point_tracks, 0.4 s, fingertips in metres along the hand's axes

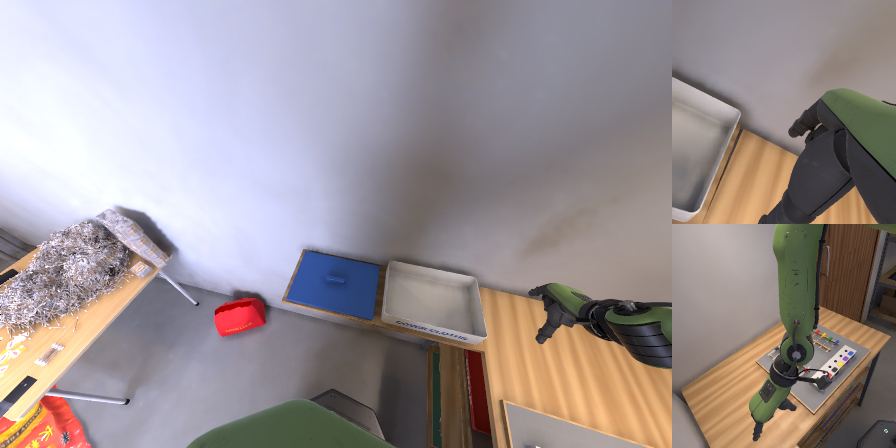R 480 215 535, 0 68 74, 39 -68 62, 72, tips 15 -12 123, 15 106 124, 6 44 75, -10 40 66. Base. Head 23 48. Camera 770, 0 -67 -74
0: (575.7, 289.9, 0.447)
1: (539.3, 331.7, 0.506)
2: (532.9, 296.0, 0.564)
3 thumb: (0.015, -0.012, 0.123)
4 index: (0.015, 0.106, 0.124)
5 middle: (0.006, 0.044, 0.075)
6 ring: (-0.010, 0.040, 0.066)
base: (0.000, 0.000, 0.000)
head: (0.403, 0.829)

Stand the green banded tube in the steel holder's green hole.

0: (577.1, 290.8, 0.445)
1: (540.3, 332.4, 0.505)
2: (533.8, 296.6, 0.562)
4 index: (0.016, 0.106, 0.124)
6 ring: (-0.010, 0.040, 0.067)
base: (-0.021, 0.002, -0.210)
